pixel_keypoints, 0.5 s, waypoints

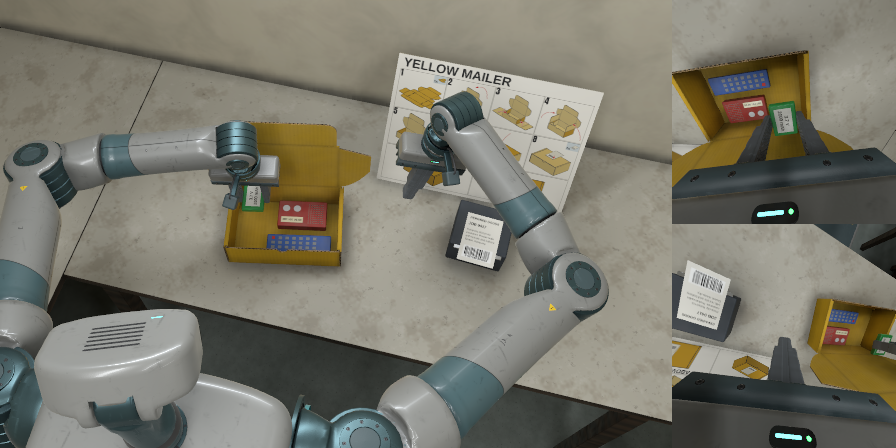R 147 -66 1416, -22 45 87, -97 -14 -17, 0. L -173 -60 1472, 0 30 95, -100 -4 1, 45. Base. Camera 1396, 1 -46 -89

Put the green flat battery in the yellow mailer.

R591403500 L415457563409483558433485558 B500500500
